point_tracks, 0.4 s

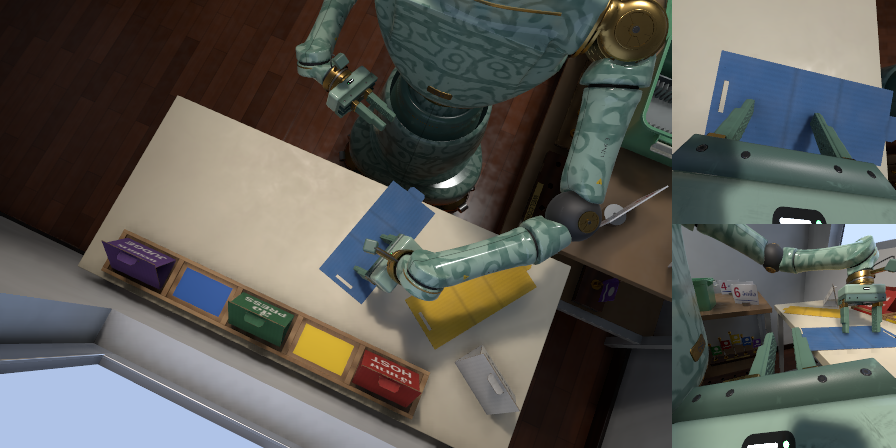R 105 -223 1053, 73 67 -13, -66 65 -38, 24. L 79 67 1058, -38 -11 92, 65 -74 18, 80. Base. Camera 1062, 0 -23 -97
0: (342.7, 83.6, 1.068)
1: (390.1, 113.2, 1.061)
2: (377.5, 124.8, 1.045)
10: (399.7, 264.4, 0.948)
11: (386.4, 236.7, 1.067)
12: (357.0, 271.3, 1.050)
base: (0.000, 0.000, 0.000)

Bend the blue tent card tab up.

0: (353.3, 91.1, 1.080)
1: (397.9, 123.9, 1.084)
2: (386.1, 134.3, 1.064)
10: (399.1, 240.8, 0.963)
11: (388.0, 215.7, 1.082)
12: (357.5, 248.4, 1.066)
